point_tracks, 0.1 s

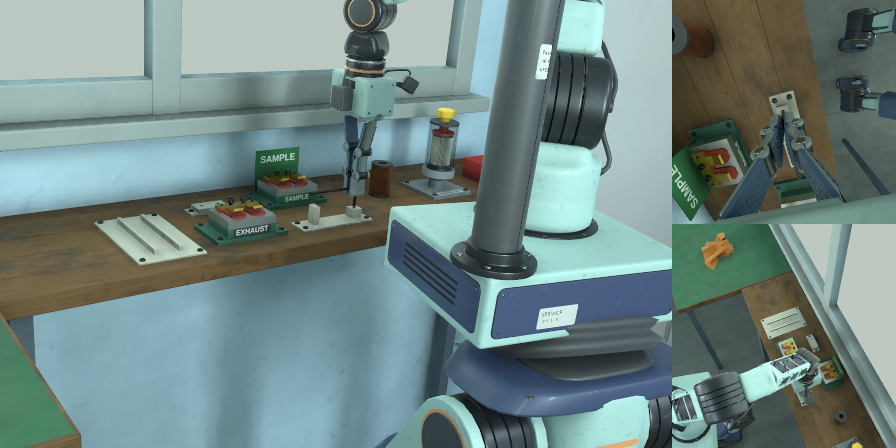R 30 -68 1322, -8 93 36, 58 34 -75, 4. Camera 454, 8 -93 -35
0: (359.9, 111.2, 1.279)
1: (349.0, 179.9, 1.331)
2: (357.5, 184.2, 1.313)

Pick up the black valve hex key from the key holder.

0: (352.1, 97.2, 1.263)
1: (342.0, 167.8, 1.313)
2: (350.2, 171.1, 1.299)
